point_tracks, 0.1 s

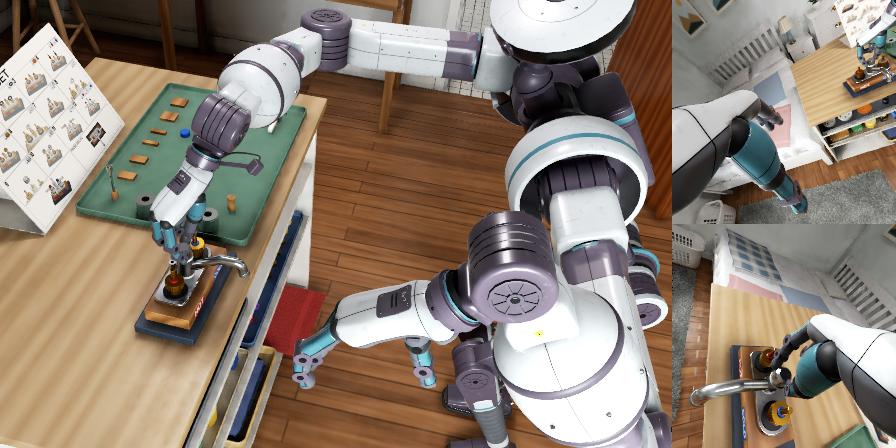R -288 43 1318, -6 73 68, -73 43 -52, 0, tips 4 44 153, 40 73 154, 9 56 88. L 39 176 837, -7 72 69, 100 9 0, 119, tips 21 14 152, 30 -130 154, 6 -130 154. Camera 1927, 6 -73 -68
0: (176.7, 198.1, 1.236)
1: (187.0, 243.4, 1.323)
2: (178.0, 248.1, 1.313)
3: (0.004, 0.044, 0.153)
4: (0.040, 0.073, 0.154)
5: (0.009, 0.056, 0.088)
10: (378.4, 305.5, 0.754)
11: (424.9, 375.0, 0.837)
12: (309.5, 364.5, 0.836)
13: (0.021, 0.014, 0.152)
14: (0.030, -0.130, 0.154)
15: (0.006, -0.130, 0.154)

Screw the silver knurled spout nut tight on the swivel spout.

0: (176.7, 198.0, 1.236)
1: (187.0, 243.3, 1.323)
2: (178.0, 248.1, 1.312)
3: (0.015, 0.052, 0.153)
4: (0.036, 0.065, 0.152)
10: (378.4, 305.5, 0.754)
11: (424.8, 375.1, 0.837)
12: (309.4, 364.5, 0.837)
